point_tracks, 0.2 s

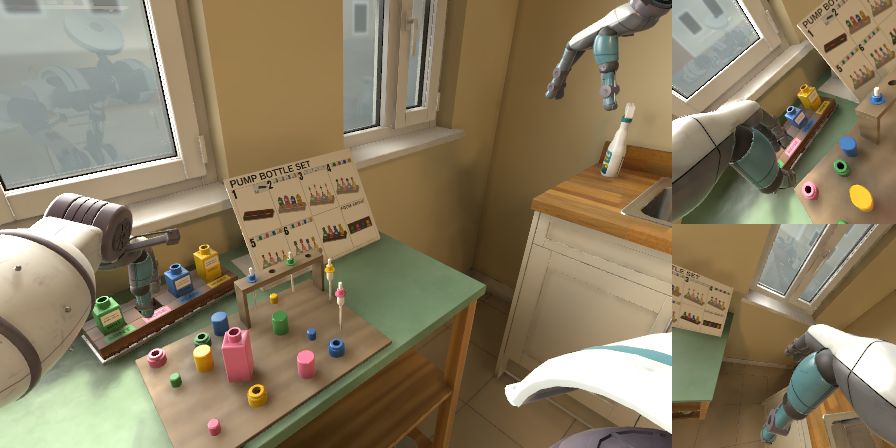R 501 -263 781, 2 89 46, -24 -44 86, 119, tips 21 -14 152, 30 130 154, 6 130 155. L -360 139 728, -1 87 50, 38 47 -80, 43, tips 21 -26 154, 34 -90 155, 9 -90 155. Base. Camera 1455, -2 -89 -46
0: (597.0, 29.2, 0.726)
1: (608.6, 100.4, 0.721)
2: (554.4, 90.0, 0.841)
3: (0.021, -0.014, 0.152)
4: (0.030, 0.130, 0.154)
5: (0.006, 0.130, 0.155)
10: (130.2, 243.1, 0.667)
11: (146.3, 306.4, 0.702)
12: (146.8, 285.9, 0.753)
13: (0.021, -0.026, 0.154)
14: (0.034, -0.090, 0.155)
15: (0.009, -0.090, 0.155)
base: (0.000, 0.000, 0.000)

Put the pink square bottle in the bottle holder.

0: (597.1, 29.0, 0.726)
1: (608.7, 100.3, 0.721)
2: (554.5, 89.9, 0.841)
10: (149.3, 244.6, 0.656)
11: (169.3, 307.8, 0.693)
12: (158.9, 289.8, 0.737)
